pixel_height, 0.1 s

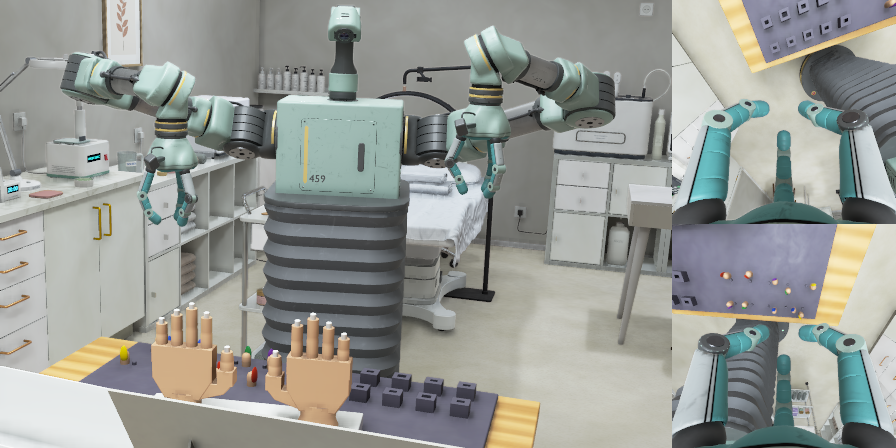R -293 348 1586, 1 100 0, -74 0 67, 39, tips 0 -28 146, 24 14 146, -24 14 147. L 267 265 1540, 0 100 0, -100 0 8, 39, tips 0 27 147, 24 -14 147, -24 -14 147. Base. Camera 653, 1 22 98, 100 -4 0

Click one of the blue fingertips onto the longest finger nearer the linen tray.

R171215306t500501500i500500500m500500500 L478186389500500500501t500500500i500500500m500500500 B500500427
